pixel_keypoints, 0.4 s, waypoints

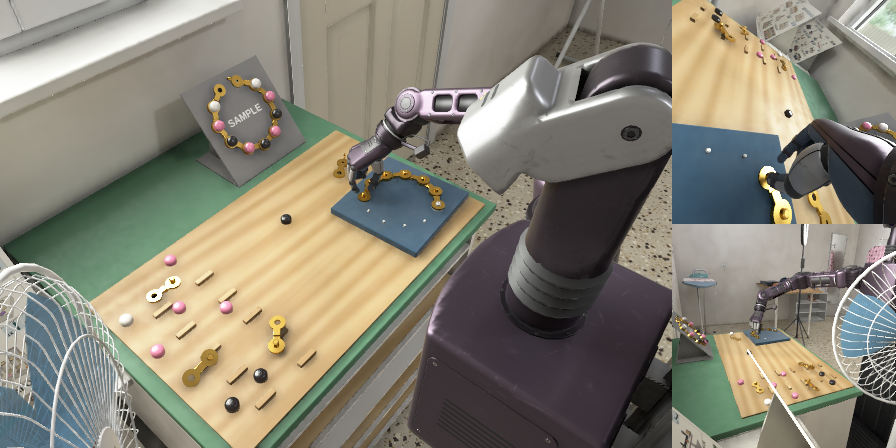R 57 -76 1109, -1 69 73, -98 15 -16, 8, tips 14 24 104, 13 53 106, 5 37 58, -8 34 51, -18 34 46. Base. Camera 793, 0 -70 -71

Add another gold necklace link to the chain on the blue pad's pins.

R497441396506508406489515402t499500500i499502500m500499504r500499504l500499503 B500500500
